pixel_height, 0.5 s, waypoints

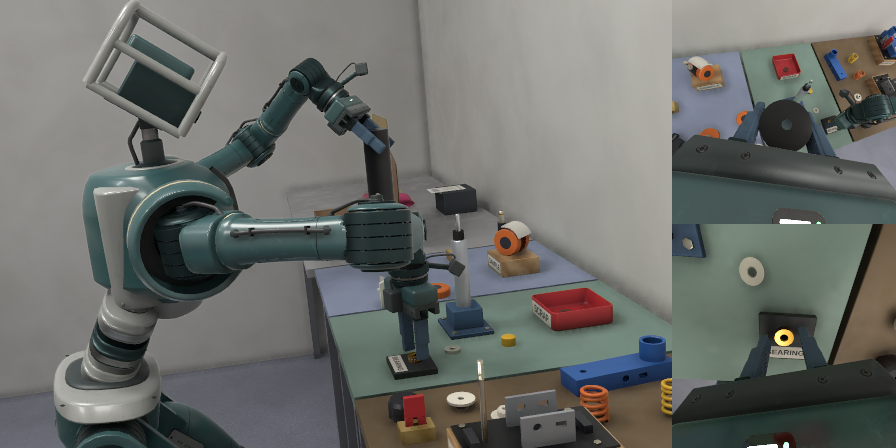R 84 504 1235, 0 100 0, 39 0 -92, 40. L 76 181 1523, 66 70 -25, -35 -1 -94, 52. Base. Camera 539, -2 21 98, 99 11 0

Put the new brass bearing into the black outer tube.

R415351026501500499460 L381142360501500500490 B500500500
